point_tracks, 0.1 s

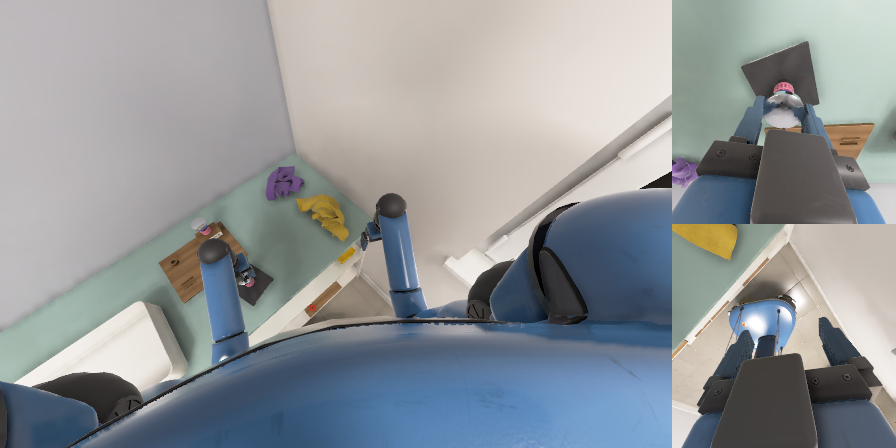R 147 66 805, 0 50 87, 97 -21 12, 94. L -324 185 803, -1 50 87, -87 43 -25, 54. Base. Camera 889, 0 -50 -87
0: (382.9, 225.0, 0.701)
1: (361.2, 245.3, 0.799)
2: (392.0, 238.2, 0.812)
10: (228.8, 264.3, 0.699)
11: (232.0, 281.2, 0.794)
12: (252.5, 270.8, 0.813)
base: (0.000, 0.000, 0.000)

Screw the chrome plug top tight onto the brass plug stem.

0: (382.9, 224.9, 0.701)
1: (361.2, 245.3, 0.799)
2: (392.0, 238.2, 0.812)
10: (228.7, 264.4, 0.699)
11: (229.9, 282.0, 0.793)
12: (254.4, 270.1, 0.814)
base: (0.000, 0.000, -0.001)
